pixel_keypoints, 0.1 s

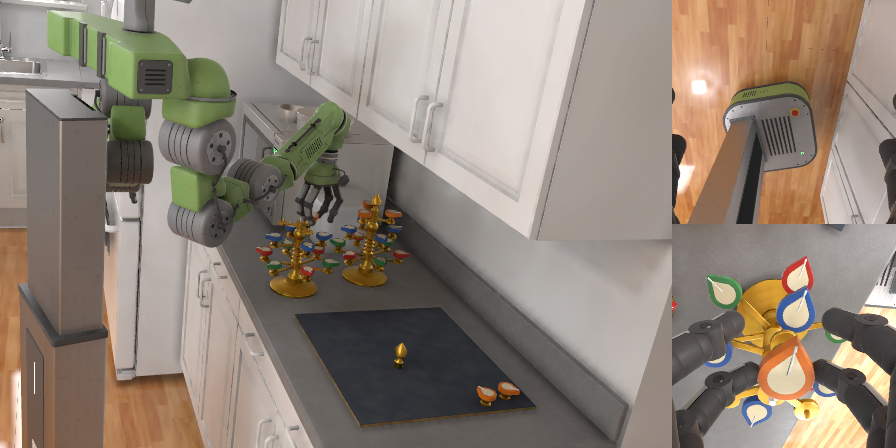R -49 -18 1935, -15 93 32, -74 11 -67, 46, tips 18 -31 147, 18 31 147, -18 25 146, -18 -23 145. L -662 -77 2177, -13 93 34, 91 -2 41, 126, tips 18 74 147, 18 -74 147, -18 -74 147, -18 74 147. Base. Camera 893, 13 -93 -35

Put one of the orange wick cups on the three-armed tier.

R487422501t500500500i500500500m500483495r500516495 L273400500 B500500500
